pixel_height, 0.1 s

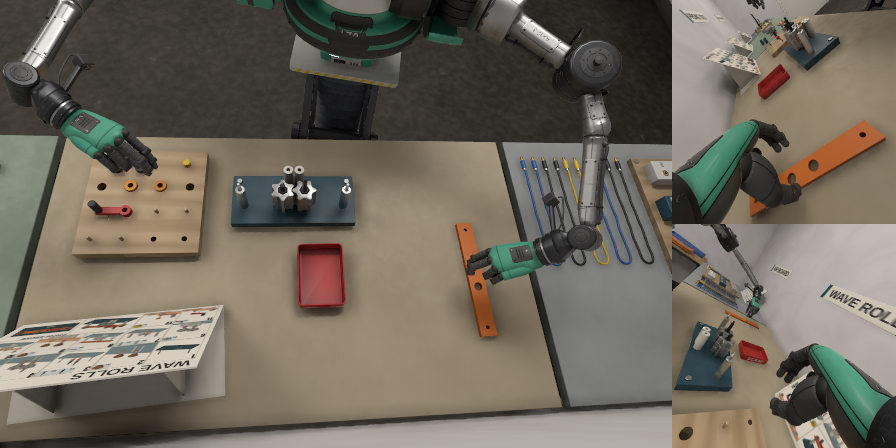R -321 696 417, 41 89 -22, 78 -46 -42, 30, tips 15 24 124, 24 70 126, 6 69 126, -10 41 66, -21 39 59. L 436 853 276, -5 100 -5, 99 5 10, 56, tips 15 -11 124, 24 -82 126, 6 -82 126, -10 -40 66, -22 -39 60. Base. Camera 924, 9 91 40, 100 -9 0

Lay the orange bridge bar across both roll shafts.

R135167218498498495501t500500500r500500499l501500500 L481271047499502497499t500501500i500499500m500500500r500500500l500501500 B500500500
